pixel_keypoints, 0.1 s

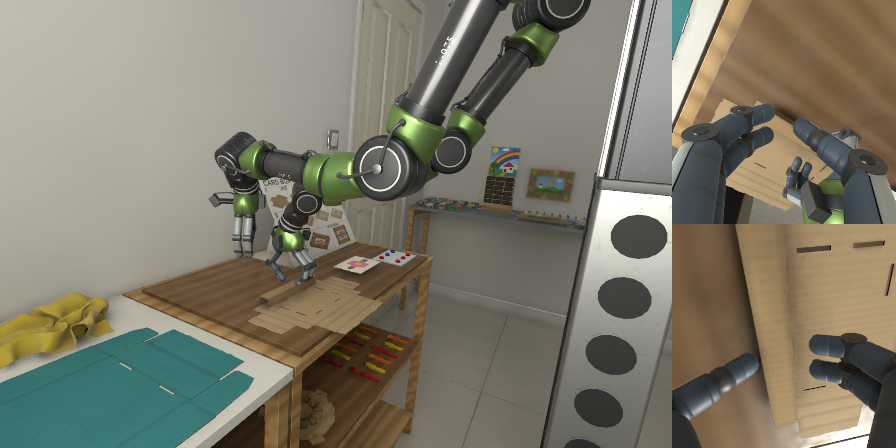R -115 153 986, 7 99 14, 86 1 -52, 40, tips 0 -29 129, 12 28 131, -12 28 131. L -213 59 906, -6 97 22, 2 -22 98, 16, tips 0 17 145, 12 -17 147, -12 -16 147. Base. Camera 1195, 6 -97 -22

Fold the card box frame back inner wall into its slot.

R463517458455584467477589462t500500500i500500500m500501500 L411461500412531504409540496t500501500i500500500m500501500
